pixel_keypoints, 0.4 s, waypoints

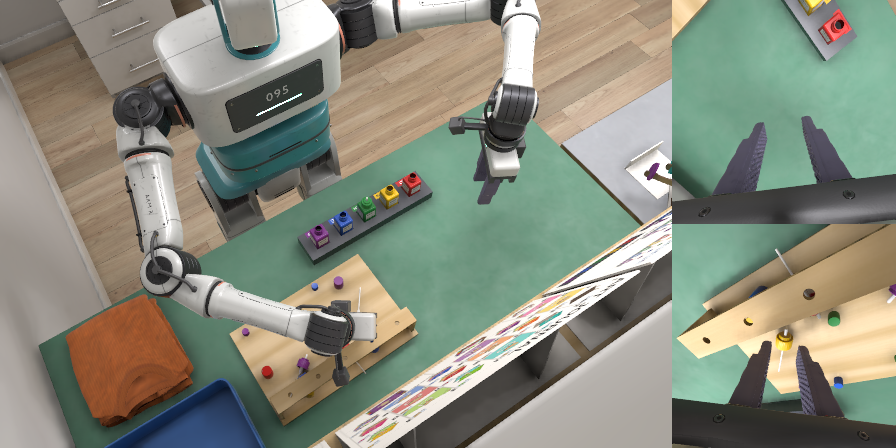R 38 197 1156, 21 8 98, -98 0 21, 32. L 301 -75 1143, 3 47 88, -3 -88 47, 45. Base. Camera 1178, -3 -47 -88

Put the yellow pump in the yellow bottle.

R510645534532638531508637530 L657394500 B500500500
